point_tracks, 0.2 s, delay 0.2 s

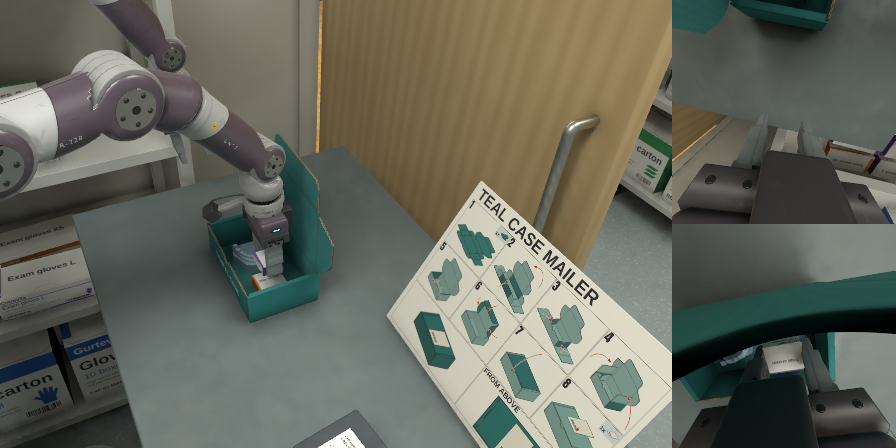R -122 64 1109, -1 76 65, 46 58 -67, 43. L -286 -146 1238, 8 71 70, -89 37 -28, 40. Base. Camera 846, 4 -76 -64
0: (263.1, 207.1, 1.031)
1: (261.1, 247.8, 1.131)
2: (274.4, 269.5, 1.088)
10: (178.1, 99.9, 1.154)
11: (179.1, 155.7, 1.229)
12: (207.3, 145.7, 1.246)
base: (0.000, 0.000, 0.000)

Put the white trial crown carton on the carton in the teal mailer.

0: (263.6, 223.4, 1.052)
1: (260.6, 259.3, 1.157)
2: (276.6, 286.0, 1.105)
10: (178.4, 99.9, 1.154)
11: (179.3, 155.7, 1.229)
12: (207.5, 145.7, 1.246)
